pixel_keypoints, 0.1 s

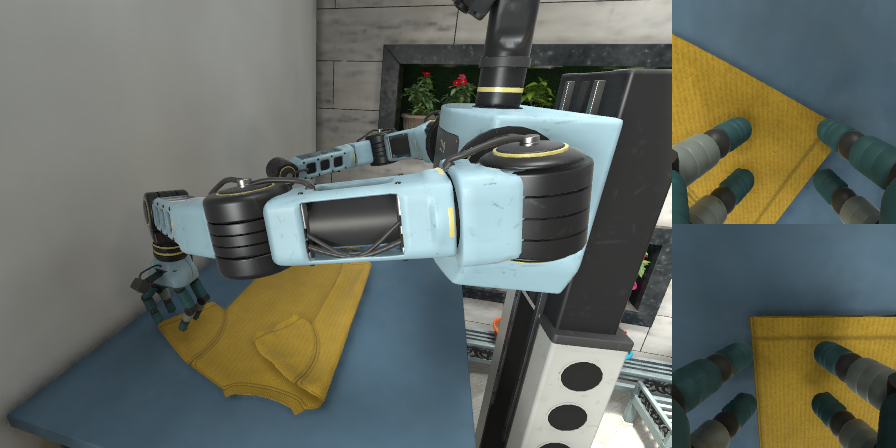R -149 73 989, -6 93 37, 96 15 -23, 36, tips 18 -26 131, 19 26 131, -19 26 131, -19 -26 131. L -312 178 701, -10 92 38, -96 -19 22, 38, tips 18 27 131, 19 -27 131, -19 -27 131, -19 27 131. Base. Camera 459, 2 -93 -36

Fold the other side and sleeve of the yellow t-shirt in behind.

R447479506436537506458542504t500500500i500500500r500500500 L337558508330632507357642504i500500500m500500500r500500500 B500500500
